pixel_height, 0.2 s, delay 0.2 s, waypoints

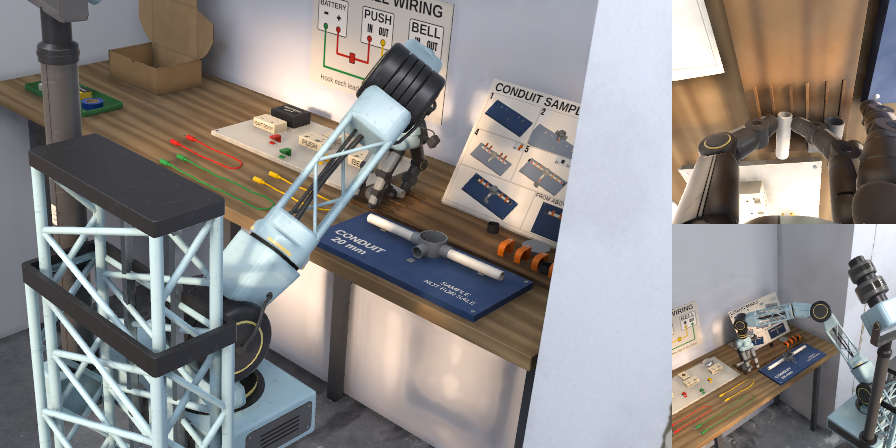R 189 860 2019, 1 100 0, -79 1 -62, 14, tips 0 -19 175, 30 102 173, 0 18 178, -30 101 174. Base. Camera 896, 2 43 90, 100 -5 0

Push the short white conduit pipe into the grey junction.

R399180050500501500487t500508497i500493503m500487495r500497501 B500500500
